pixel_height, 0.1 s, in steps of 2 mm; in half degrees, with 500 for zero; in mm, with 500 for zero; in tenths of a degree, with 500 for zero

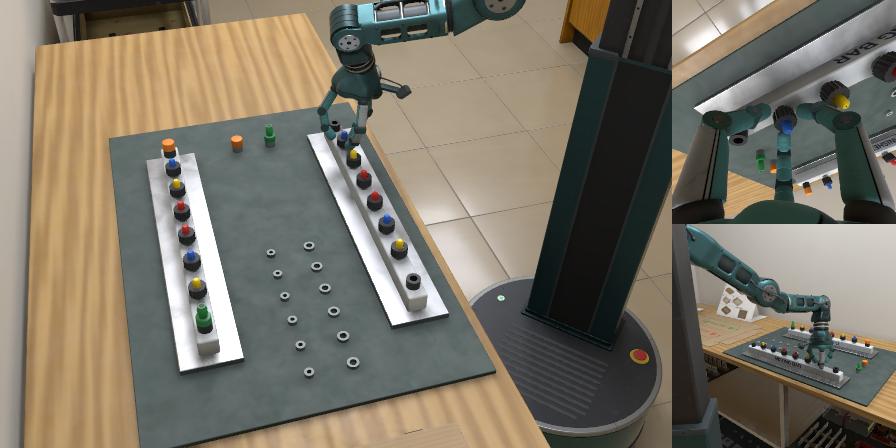R 20 863 1253, -20 96 -17, -62 -26 -74, 36, tips 0 -26 152, 22 13 153, -23 13 152. Base. Camera 1804, 0 66 75, 100 0 0

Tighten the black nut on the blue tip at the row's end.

R344136470507445498501t500500500i500500500m500500500 B500500500
